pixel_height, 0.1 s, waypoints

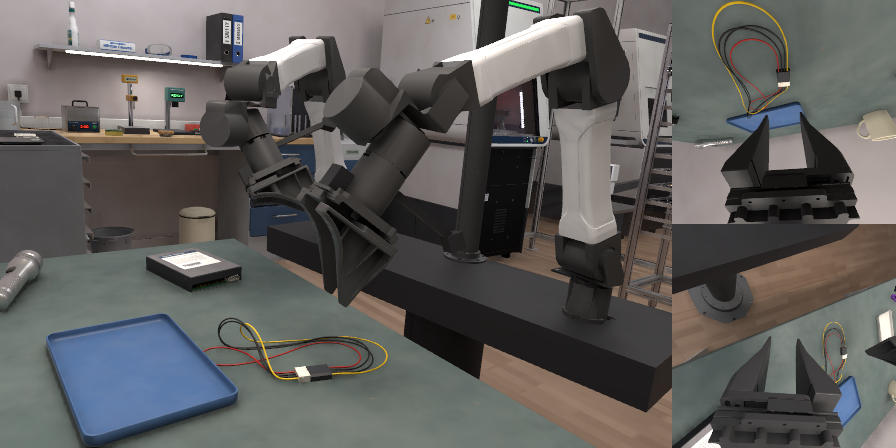R -18 171 853, 51 82 -26, 13 -38 -92, 34. L 17 210 571, -53 82 -23, 37 -3 -93, 42. Camera 312, 1 23 97, 100 -6 0

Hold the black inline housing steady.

R318207141501500501500 L330301088500500501500
